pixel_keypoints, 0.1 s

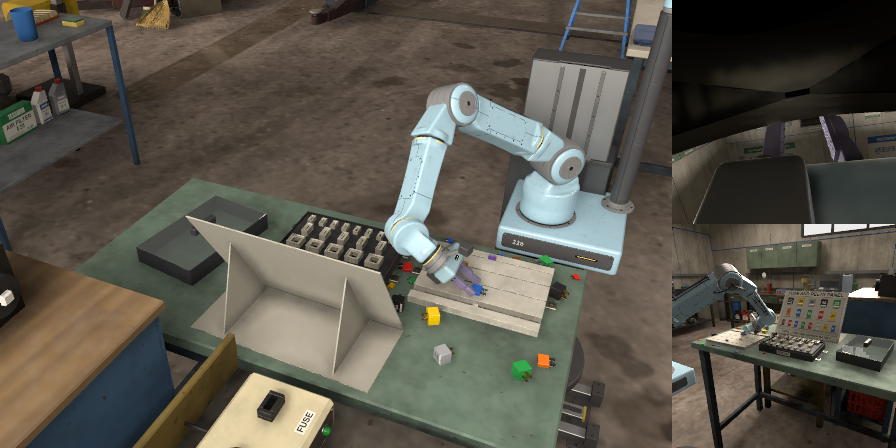R 303 147 1417, 75 66 4, 41 -51 75, 33. Base. Camera 941, -1 -83 -56

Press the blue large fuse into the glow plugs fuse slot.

R593544500632599509633591491
